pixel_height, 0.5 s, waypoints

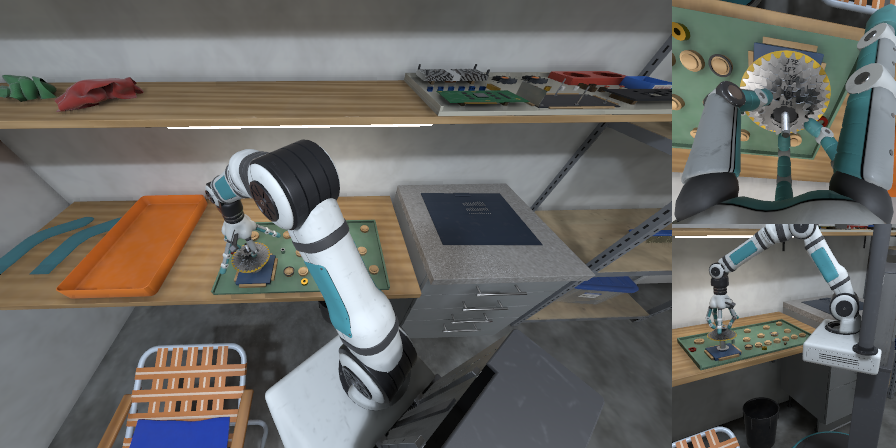R -313 628 503, 0 100 0, -72 0 69, 54, tips 0 -35 147, 108 -35 133, 21 29 147, -20 28 147, -107 -35 134. Base. Camera 781, 0 71 71, 100 0 0

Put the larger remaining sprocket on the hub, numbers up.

R247248148500500498485t500503499i500500500m499497499r501499499l499500500 B500500500
